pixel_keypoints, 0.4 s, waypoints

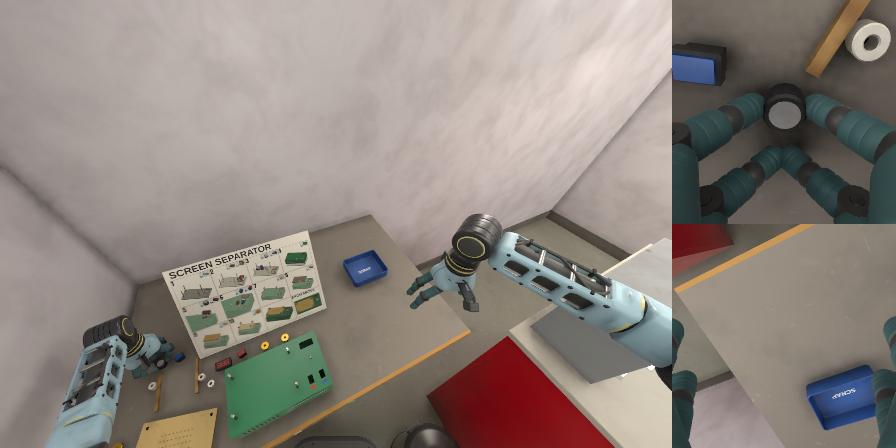R 257 185 560, 0 73 68, -100 0 0, 112, tips 19 -66 131, 19 66 131, -19 66 131, -19 -66 131. L -541 412 681, -6 70 72, -61 54 -58, 20, tips 19 18 130, 19 -18 130, -19 -7 130, -19 4 131. Base. Head 0 43. Camera 785, 0 -73 -68

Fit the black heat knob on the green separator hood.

R619566500627608500575608500t500500500i500500500m500500500r500500500 L295680468313704479323693466t500490496i500517493m500515492r500484491 B500500500
